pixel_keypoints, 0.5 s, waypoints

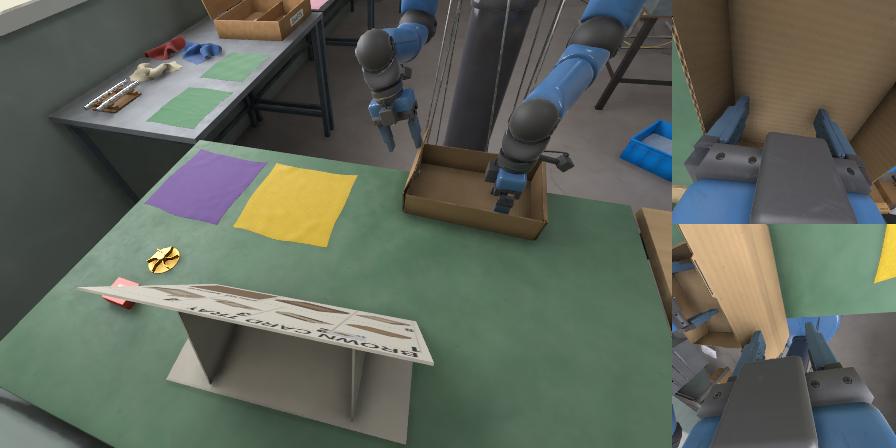R 168 -198 767, 40 68 62, -84 0 54, 58. L 375 -42 729, 10 64 76, 36 -74 57, 94. Base. Camera 578, -9 -64 -76

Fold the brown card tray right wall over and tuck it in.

R554315496585379493552386499 L674418516659450516655504512 B500500500
